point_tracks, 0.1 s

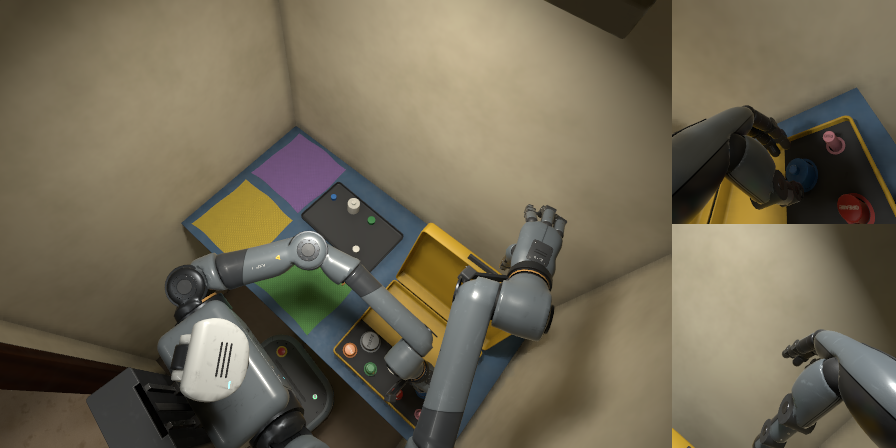R 353 28 754, 24 0 97, 46 -88 -11, 96, tips 17 -13 122, 29 106 123, 6 107 125, -18 107 121. L 251 456 1088, 1 42 91, -92 -36 18, 45, tips 17 -16 124, 26 -77 125, 6 -78 125, -13 -40 67. Camera 1261, 0 -42 -91
0: (535.4, 239.9, 0.638)
1: (504.1, 263.9, 0.761)
2: (535.3, 210.8, 0.748)
3: (0.017, -0.013, 0.122)
4: (0.029, 0.106, 0.123)
5: (0.006, 0.107, 0.125)
6: (-0.018, 0.107, 0.121)
10: (435.4, 386.1, 0.979)
11: (414.6, 383.0, 1.094)
12: (437.2, 393.1, 1.082)
13: (0.017, -0.016, 0.124)
14: (0.026, -0.077, 0.125)
15: (0.006, -0.078, 0.125)
16: (-0.013, -0.040, 0.067)

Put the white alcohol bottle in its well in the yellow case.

4: (0.029, 0.106, 0.124)
10: (436.6, 385.9, 0.969)
11: (415.4, 382.7, 1.083)
12: (438.3, 393.0, 1.072)
13: (0.017, -0.015, 0.124)
14: (0.026, -0.078, 0.125)
